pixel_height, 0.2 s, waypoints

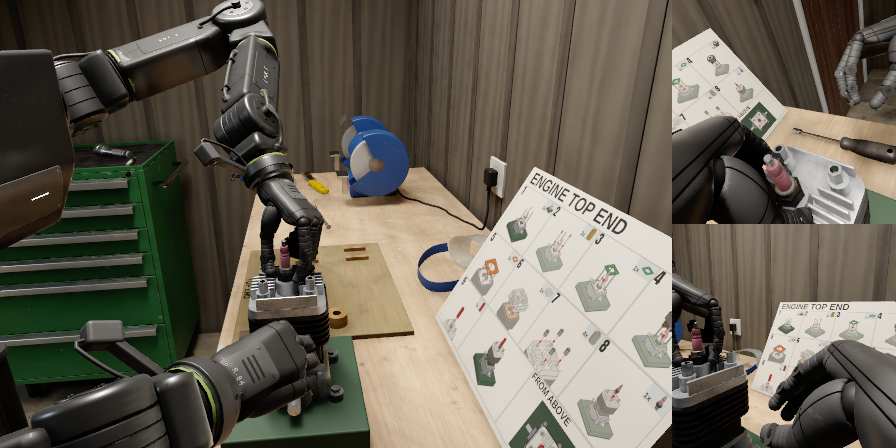R -74 287 400, -4 63 78, 87 -36 34, 11, tips 13 27 105, 18 51 105, 3 51 105, -10 52 102, -23 53 92. L -74 266 545, -17 94 -29, -86 0 50, 15, tips 14 -20 104, 13 -60 106, 5 -37 62, -8 -34 55, -18 -33 49. Base. Camera 462, -1 35 94, 100 4 0

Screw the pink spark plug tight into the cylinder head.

R270356175500501501500i500501500m500500500r500500500l500500500 L285270197499426498502t499502500i500500500m500500499r500500499l500500502 B500500500
